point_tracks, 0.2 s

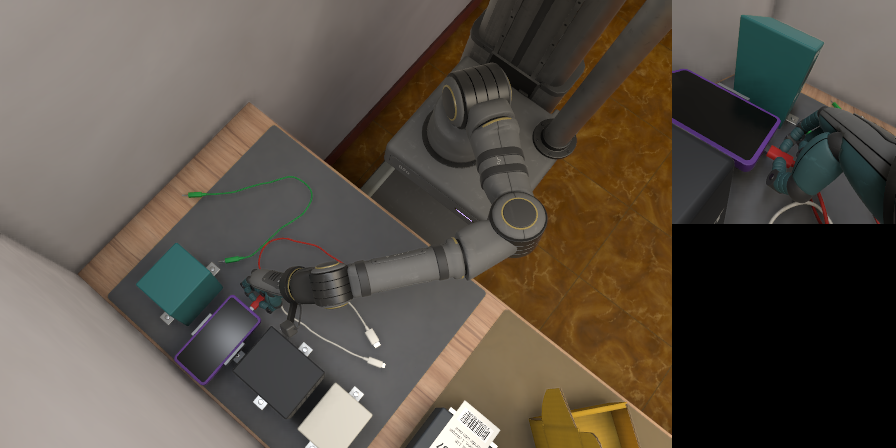R -147 146 1121, -28 57 77, -76 -62 18, 2, tips 14 28 90, 15 47 92, 5 38 52. Base. Camera 1158, 1 -30 -96
0: (268.3, 268.4, 1.028)
1: (260.4, 305.3, 1.119)
2: (251.5, 297.5, 1.123)
3: (0.014, 0.028, 0.090)
4: (0.015, 0.047, 0.092)
5: (0.005, 0.038, 0.052)
base: (0.000, 0.000, 0.000)

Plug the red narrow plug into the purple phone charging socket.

0: (267.6, 272.1, 1.027)
1: (256.8, 308.8, 1.117)
2: (249.2, 301.5, 1.121)
3: (0.018, 0.047, 0.078)
4: (0.020, 0.029, 0.078)
